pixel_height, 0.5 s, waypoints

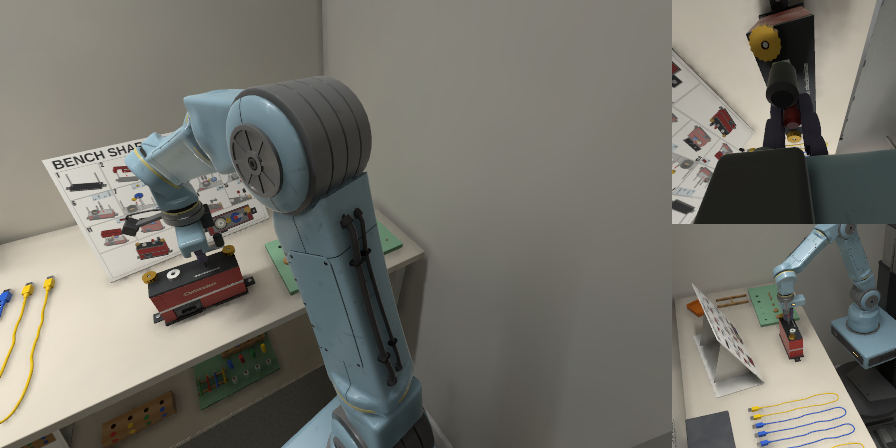R -279 412 413, -1 100 0, 49 1 -87, 15. Base. Camera 549, 0 64 77, 100 0 0

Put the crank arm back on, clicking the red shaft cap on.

R202257116500500500491 B500500500
